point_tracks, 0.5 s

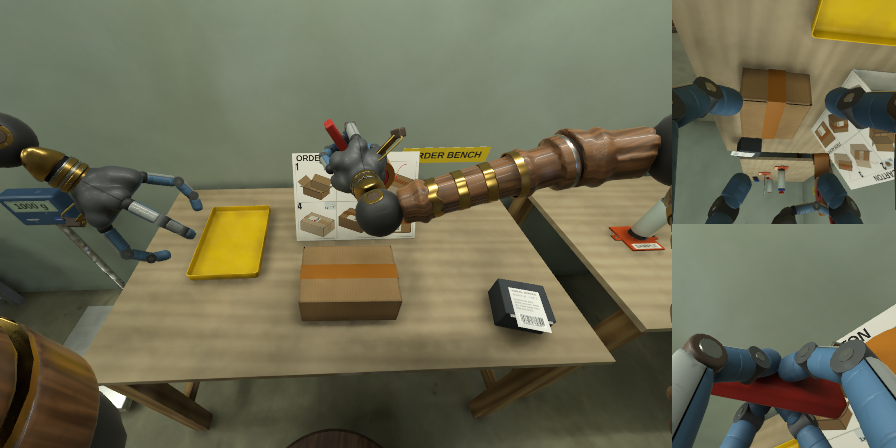R 27 -197 681, -16 -63 76, 6 76 65, 16, tips 0 -17 174, 9 -2 170, -20 19 174, -27 5 178. L -342 10 595, 59 49 64, -68 -12 72, 99, tips 0 60 179, 60 0 179, 0 -59 179, -60 0 179. Base. Head 9 45. Camera 731, 0 -71 -71
0: (356.8, 166.9, 0.591)
1: (345.7, 137.1, 0.670)
2: (346.2, 150.7, 0.693)
3: (0.000, -0.017, 0.174)
4: (0.009, -0.002, 0.170)
5: (-0.020, 0.019, 0.174)
6: (-0.027, 0.005, 0.178)
10: (116.7, 197.6, 0.518)
11: (170.9, 224.2, 0.638)
12: (185.6, 231.7, 0.552)
13: (0.000, 0.060, 0.179)
14: (0.060, 0.000, 0.179)
15: (0.000, -0.059, 0.179)
16: (-0.060, 0.000, 0.179)
base: (0.000, 0.000, 0.000)
head: (0.163, 0.779)

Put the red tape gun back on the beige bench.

0: (379.7, 151.4, 0.562)
1: (368.2, 133.2, 0.660)
2: (364.4, 141.7, 0.669)
3: (0.000, 0.002, 0.161)
4: (-0.012, 0.000, 0.154)
5: (0.000, -0.013, 0.151)
6: (0.016, 0.000, 0.149)
10: (117.0, 197.6, 0.517)
11: (171.1, 224.2, 0.638)
12: (185.9, 231.7, 0.551)
